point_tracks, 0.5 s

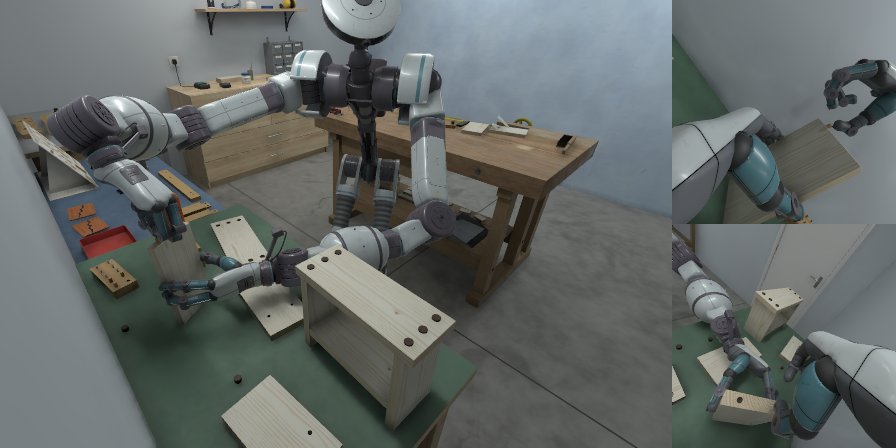R -357 29 717, -1 84 54, 84 30 -46, 18, tips 23 27 141, 26 78 135, 9 54 92. L -350 111 813, -96 -17 24, 29 -51 81, 106, tips 19 2 154, 29 -125 155, 4 -124 155. Base. Camera 646, 0 -85 -53
0: (147.1, 185.0, 0.652)
1: (158.2, 234.0, 0.726)
2: (169.3, 239.9, 0.708)
3: (0.023, 0.027, 0.141)
4: (0.026, 0.078, 0.135)
5: (0.009, 0.054, 0.092)
10: (231.9, 280.9, 0.784)
11: (202.9, 254.6, 0.864)
12: (168.5, 287.9, 0.761)
13: (0.019, 0.002, 0.154)
14: (0.029, -0.125, 0.155)
15: (0.004, -0.124, 0.155)
base: (0.000, 0.000, 0.000)

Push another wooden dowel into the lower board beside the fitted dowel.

0: (146.2, 147.7, 0.695)
1: (155.2, 200.1, 0.758)
2: (163.2, 203.0, 0.747)
3: (0.024, 0.039, 0.133)
10: (232.6, 280.7, 0.785)
11: (201.7, 256.4, 0.858)
12: (171.6, 285.5, 0.768)
13: (0.024, -0.042, 0.153)
14: (0.029, -0.101, 0.159)
15: (0.006, -0.106, 0.155)
